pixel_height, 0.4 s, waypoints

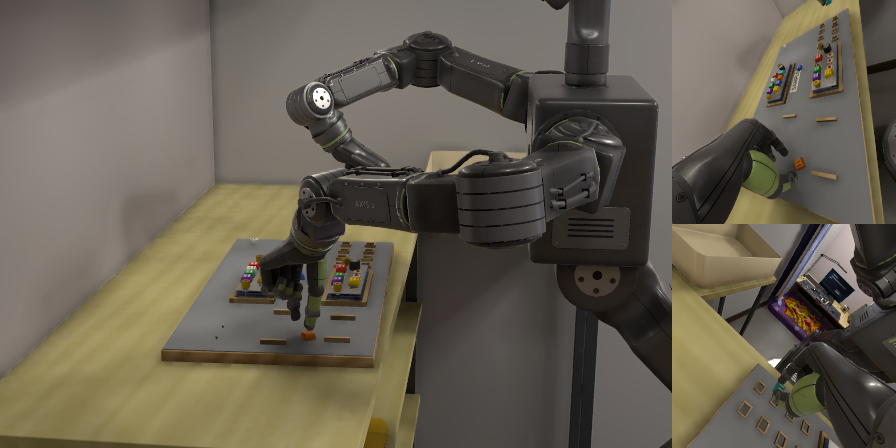R 55 489 1948, -1 100 4, 100 1 7, 2, tips 15 35 124, 16 59 126, 7 45 65, -10 42 58, -22 41 52. L -49 527 1486, 0 100 0, 51 0 -86, 14, tips 15 -27 124, 15 -67 125, 6 -44 74, -10 -40 66, -21 -39 59. Base. Camera 581, 0 26 97, 100 0 0

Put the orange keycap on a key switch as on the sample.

R366208092500500500498t502508498i501492498m500500500r500500500l500500500 L308326035500501500493t500495500i500505500m500500499r500500500l500500500 B500500500
